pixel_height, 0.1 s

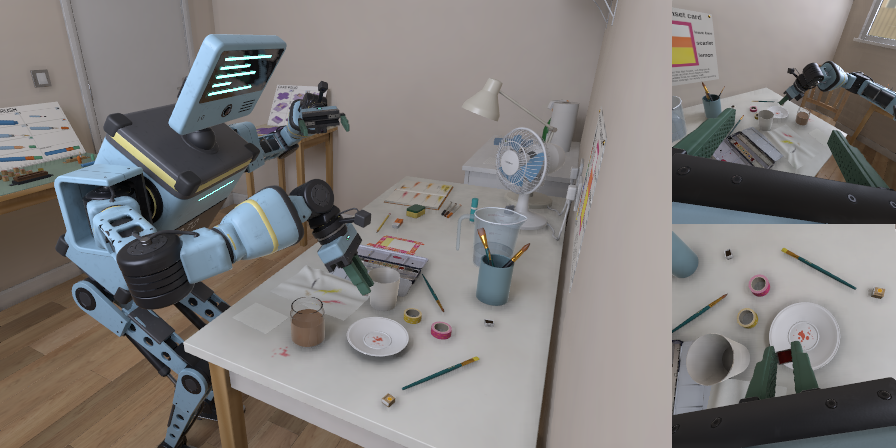R 57 460 760, 52 84 -16, -29 0 -96, 18. L -30 232 1235, 21 19 -96, -98 6 -20, 110. Base. Camera 573, 0 39 92, 100 1 0

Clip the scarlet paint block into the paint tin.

R361266119500504500498 L325128342
